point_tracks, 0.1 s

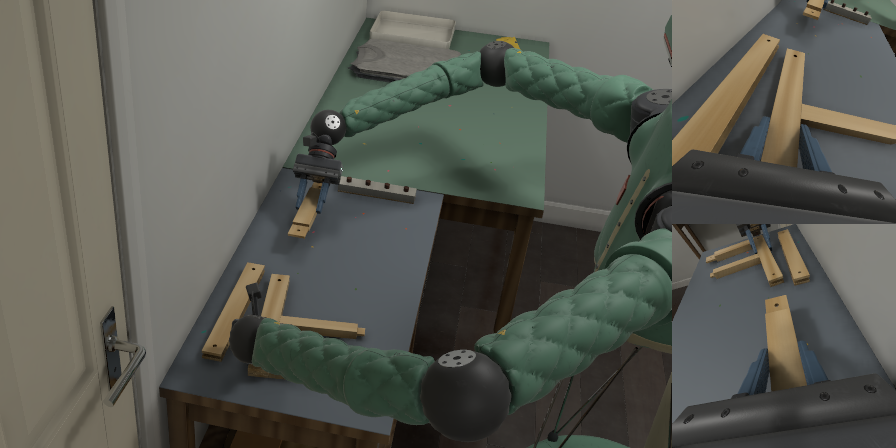R -64 -42 2021, -22 93 -29, -97 -18 16, 39. L -138 215 1707, 3 5 100, 99 10 -4, 40. Camera 1156, 6 -83 -56
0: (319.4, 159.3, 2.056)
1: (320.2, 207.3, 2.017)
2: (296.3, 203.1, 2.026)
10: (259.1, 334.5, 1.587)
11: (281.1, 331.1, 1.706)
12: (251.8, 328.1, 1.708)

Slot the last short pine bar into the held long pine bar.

0: (328.3, 156.3, 2.018)
1: (315.9, 202.9, 1.984)
2: (307.9, 200.8, 1.989)
10: (259.3, 334.6, 1.587)
11: (278.7, 331.0, 1.706)
12: (254.3, 328.5, 1.708)
